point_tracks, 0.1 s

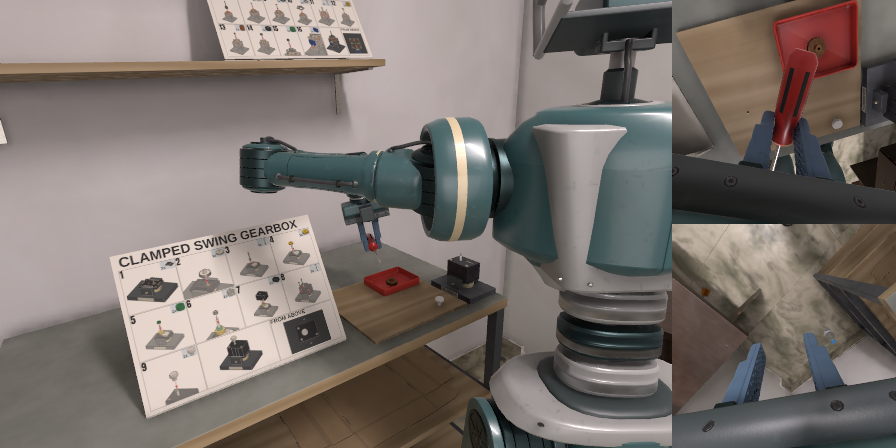R 637 23 964, 6 95 30, -100 4 5, 41. L 93 53 1032, 22 93 30, 97 -23 0, 21. Base. Camera 530, -6 -95 -30
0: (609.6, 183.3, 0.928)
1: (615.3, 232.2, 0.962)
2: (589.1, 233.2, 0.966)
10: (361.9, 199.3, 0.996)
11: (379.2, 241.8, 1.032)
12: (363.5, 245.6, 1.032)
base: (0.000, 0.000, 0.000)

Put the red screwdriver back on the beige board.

0: (609.3, 183.3, 0.929)
1: (615.2, 232.2, 0.963)
2: (588.9, 233.2, 0.966)
10: (352.0, 203.1, 1.003)
11: (358.7, 247.0, 1.044)
12: (351.8, 248.8, 1.037)
